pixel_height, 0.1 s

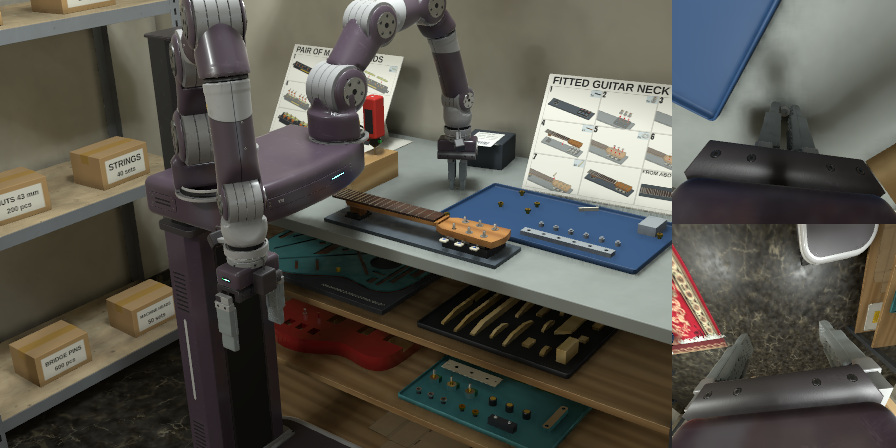R -165 680 1202, 0 100 0, 63 0 78, 94. L 273 753 2024, 0 100 0, -96 0 27, 15. Base. Camera 767, -2 39 92, 100 5 0

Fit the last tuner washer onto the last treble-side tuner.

R253327087 L456180024500500500499 B500500500
